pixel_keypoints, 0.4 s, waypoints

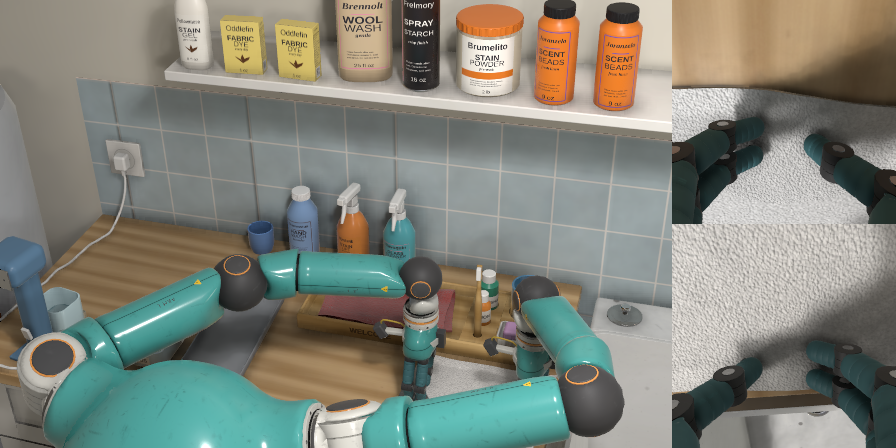R 331 315 1786, 5 84 53, 35 -52 78, 32, tips 0 -25 145, 12 24 146, -12 24 146. L 152 289 1845, 5 85 52, 34 -51 79, 29, tips 0 23 145, 12 -22 146, -12 -23 146. Base. Camera 1258, -5 -84 -54

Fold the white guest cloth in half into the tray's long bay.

R695694501689787504693765498t500508500i500494500m500494500 L584664501586739495582750508t500483495i500515497m500514497 B500500500
